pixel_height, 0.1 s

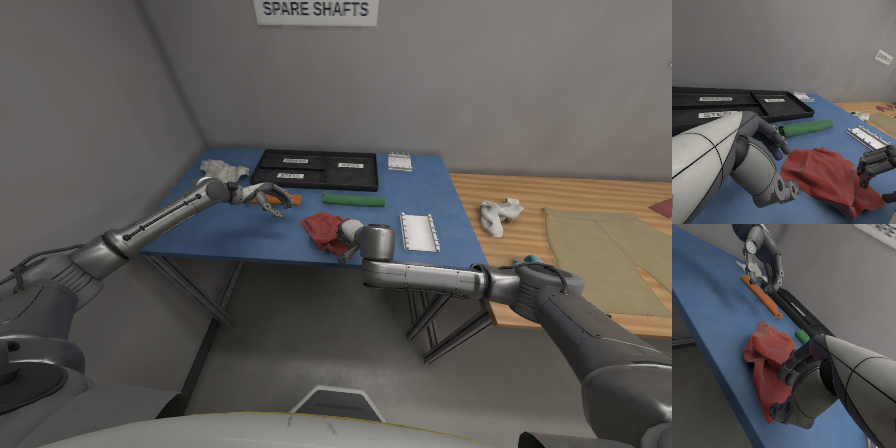R 34 598 434, -4 99 13, -36 -14 92, 34, tips 14 26 134, 25 75 135, 6 76 135, -11 76 131. L -170 530 541, 71 67 -22, -31 1 -95, 40, tips 14 -23 134, 25 -79 135, 7 -79 135, -11 -79 131. Base. Head 5 48. Camera 630, 0 75 67, 100 0 0

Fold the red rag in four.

R345246029492498497499t500500500i500500500m500500500r500500500 L282206108499499497499t500499500i500501500m500501500r499500500
